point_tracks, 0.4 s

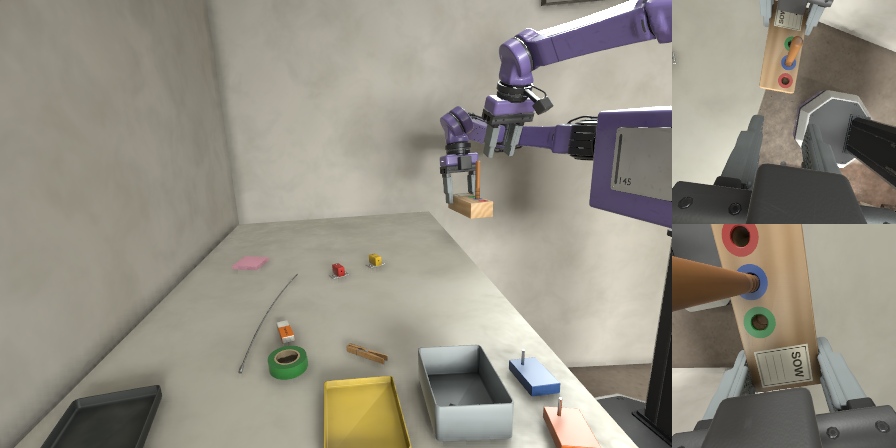R 355 -73 1092, 9 99 8, -99 10 -12, 59. L 379 -172 897, 2 81 58, 99 -10 11, 40. Base. Camera 378, -8 -96 -26
0: (457.4, 154.5, 1.082)
1: (473.4, 195.8, 1.096)
2: (446.8, 198.4, 1.087)
10: (510.6, 97.3, 0.827)
11: (509.9, 148.0, 0.900)
12: (485.8, 150.0, 0.894)
base: (0.000, 0.000, 0.000)

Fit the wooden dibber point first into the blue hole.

0: (456.7, 154.6, 1.080)
1: (471.3, 196.1, 1.094)
2: (448.0, 198.5, 1.086)
10: (509.6, 97.8, 0.825)
11: (509.2, 148.5, 0.898)
12: (484.9, 150.6, 0.892)
base: (0.058, 0.003, 0.108)
